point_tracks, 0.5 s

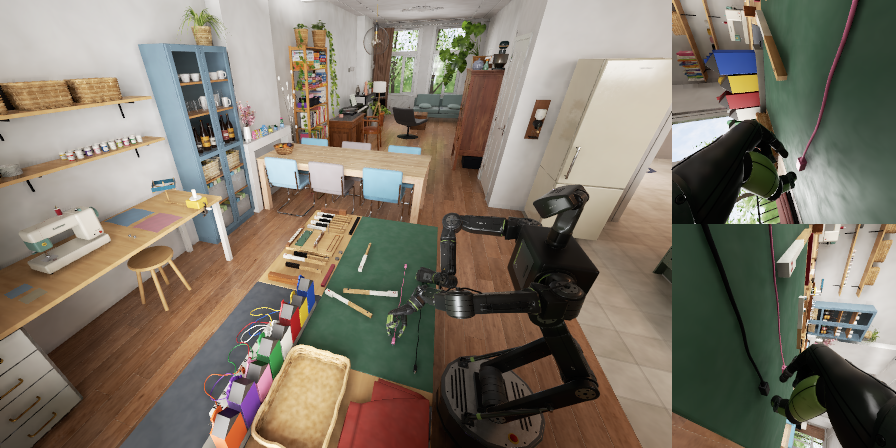R 479 295 1541, 25 14 96, -95 -17 27, 11, tips 15 28 124, 15 65 125, 6 44 74, -10 40 66, -21 39 60. L 257 482 1230, -23 92 -32, 95 14 -28, 12, tips 15 -28 124, 15 -66 125, 6 -43 75, -10 -41 66, -22 -39 59. Base. Camera 1077, -2 -86 -51
0: (423.1, 277.6, 1.426)
1: (425.0, 277.3, 1.536)
2: (419.1, 276.0, 1.545)
3: (0.015, 0.028, 0.124)
4: (0.015, 0.065, 0.125)
5: (0.006, 0.044, 0.074)
6: (-0.010, 0.040, 0.066)
7: (-0.021, 0.039, 0.060)
10: (397.8, 305.1, 1.268)
11: (397.1, 333.7, 1.226)
12: (389.8, 331.9, 1.235)
13: (0.015, -0.028, 0.124)
14: (0.015, -0.066, 0.125)
15: (0.006, -0.043, 0.075)
16: (-0.010, -0.041, 0.066)
17: (-0.022, -0.039, 0.059)
base: (0.000, 0.000, 0.000)

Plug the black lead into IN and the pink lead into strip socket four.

0: (423.2, 282.2, 1.437)
1: (425.0, 281.6, 1.548)
2: (419.2, 280.4, 1.556)
4: (0.015, 0.066, 0.125)
5: (0.006, 0.044, 0.073)
10: (396.8, 309.7, 1.279)
11: (396.3, 338.2, 1.236)
12: (389.0, 336.4, 1.245)
15: (0.006, -0.044, 0.075)
16: (-0.010, -0.041, 0.065)
